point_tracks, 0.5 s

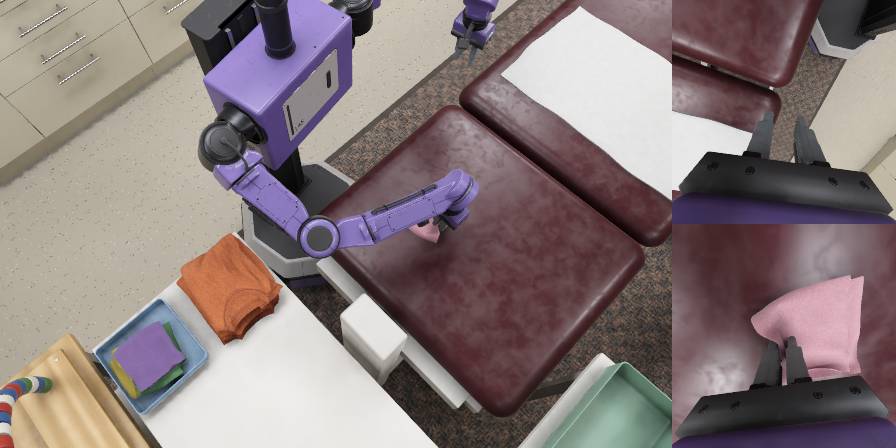R 281 -3 1343, 1 37 93, -68 -68 27, 13. L 352 -456 1362, 4 40 92, -80 -54 27, 30. Base. Camera 2024, -4 -40 -92
0: (449.0, 204.0, 1.231)
1: (444.3, 226.1, 1.338)
2: (435.4, 217.9, 1.347)
10: (473.9, 21.7, 1.252)
11: (456.5, 51.2, 1.369)
12: (472.6, 59.6, 1.356)
base: (0.000, 0.000, 0.000)

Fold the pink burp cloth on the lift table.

0: (447.1, 203.1, 1.235)
1: (441.8, 224.4, 1.343)
2: (434.6, 217.8, 1.350)
10: (474.0, 21.8, 1.252)
11: (456.5, 51.3, 1.369)
12: (472.6, 59.7, 1.356)
